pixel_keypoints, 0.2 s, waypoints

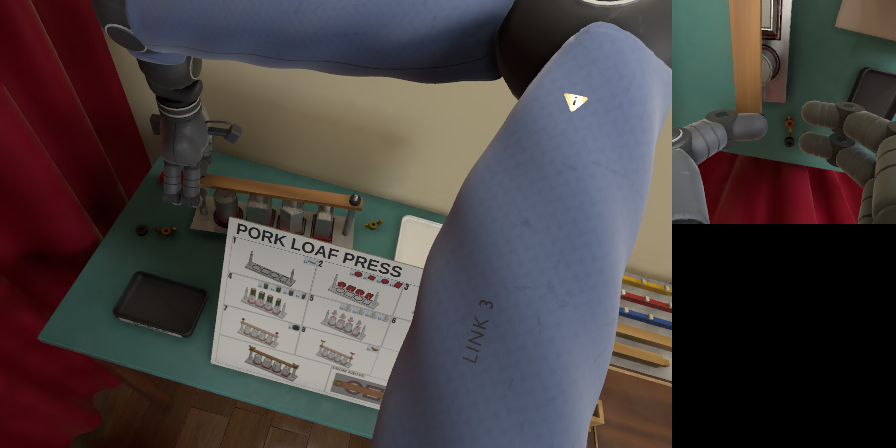R -251 -72 752, -14 54 83, -9 83 -55, 28, tips 0 -26 158, 15 24 160, -15 25 160. Base. Camera 1608, 13 -54 -83

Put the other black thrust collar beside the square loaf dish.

R386371510396423510388457506t500500500i500500500m500500500 B500500500
